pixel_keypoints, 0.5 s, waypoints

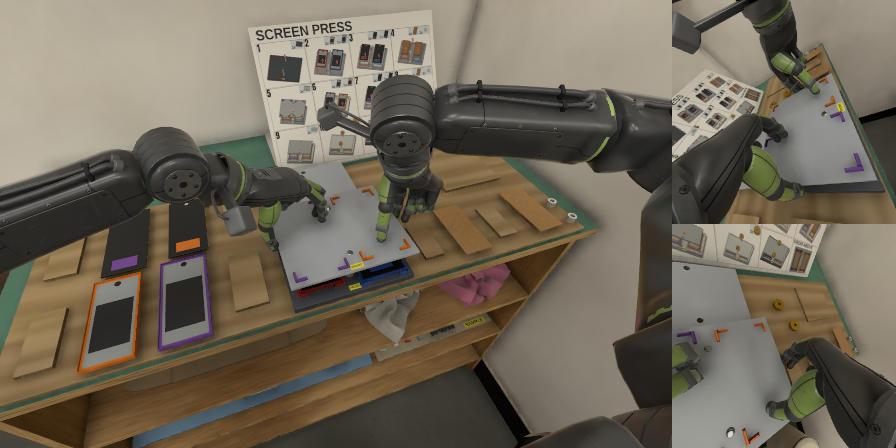R 92 -2 538, -10 82 56, 52 -43 73, 61, tips 15 9 125, 24 85 125, 6 84 125, -10 41 66, -21 39 60. L -62 6 535, 13 62 78, -77 56 -31, 74, tips 15 0 124, 24 -89 125, 7 -89 125, -10 -41 66, -22 -39 60. Base. Head -19 46. Camera 469, 0 -69 -72

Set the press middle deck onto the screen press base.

R565418535541529542556502520t500500500i500476497l500500500 L448444539448539539484498527t509470498i500500500m500500500l500500500 B500500500
